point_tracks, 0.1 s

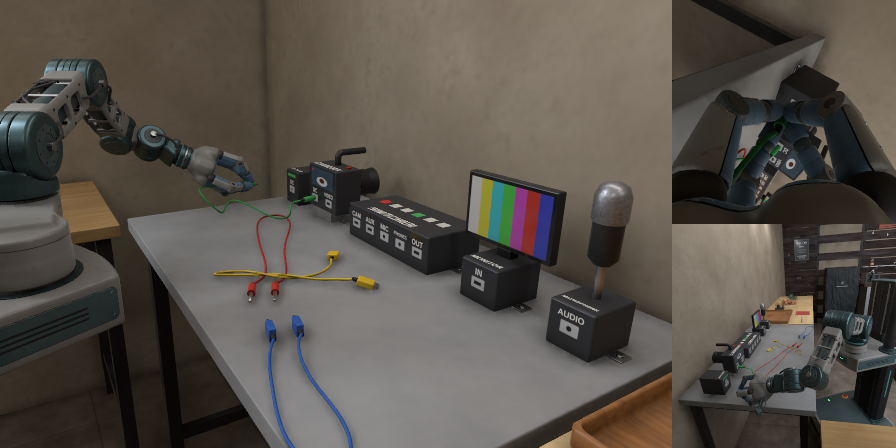R -236 -111 1406, 86 34 37, 49 -71 -50, 6, tips 0 -14 156, 12 0 155, 0 10 155, -13 0 156. Base. Camera 391, 0 -95 -31
0: (203.1, 164.0, 1.362)
1: (244.3, 184.8, 1.413)
2: (248.2, 177.5, 1.400)
3: (0.000, -0.014, 0.156)
4: (0.012, 0.000, 0.155)
5: (0.000, 0.010, 0.155)
6: (-0.013, 0.000, 0.156)
base: (0.000, 0.000, 0.000)

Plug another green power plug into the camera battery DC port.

0: (209.0, 167.8, 1.343)
1: (251.2, 185.0, 1.400)
2: (254.3, 179.8, 1.389)
3: (0.000, 0.004, 0.145)
4: (-0.013, 0.000, 0.138)
5: (0.001, -0.015, 0.137)
6: (0.015, 0.000, 0.136)
